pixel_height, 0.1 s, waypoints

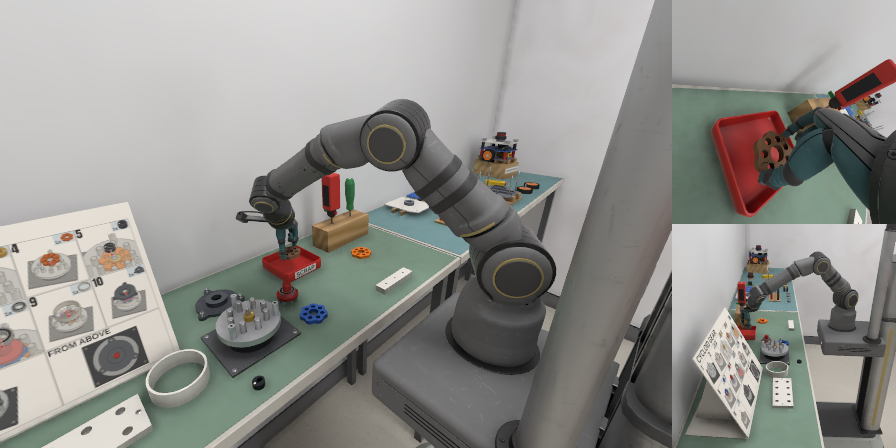R -129 390 740, 1 100 0, 29 0 96, 35, tips 12 6 105, 13 71 105, 6 37 53. Base. Camera 453, -1 39 92, 100 1 0

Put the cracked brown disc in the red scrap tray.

R291248056500499500486t501511499i500490500m500500501 B500500500
